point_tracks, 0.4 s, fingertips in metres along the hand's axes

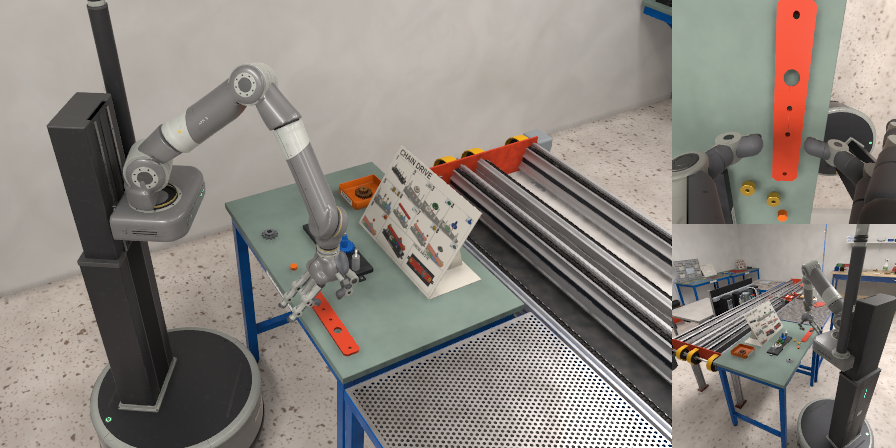R -22 215 1873, -1 80 60, -90 26 -36, 48, tips 0 -37 158, 30 125 157, 0 34 160, -30 125 157. Base. Camera 1352, 0 -80 -60
0: (327.3, 267.2, 1.801)
1: (338.0, 295.8, 1.885)
2: (316.4, 303.1, 1.861)
3 thumb: (0.000, -0.037, 0.158)
4 index: (0.030, 0.125, 0.157)
5 middle: (0.000, 0.034, 0.160)
6 ring: (-0.030, 0.125, 0.157)
base: (0.000, 0.000, 0.000)

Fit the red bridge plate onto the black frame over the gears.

0: (327.9, 280.4, 1.799)
1: (339.0, 308.5, 1.883)
2: (317.2, 316.1, 1.859)
3 thumb: (0.000, -0.037, 0.157)
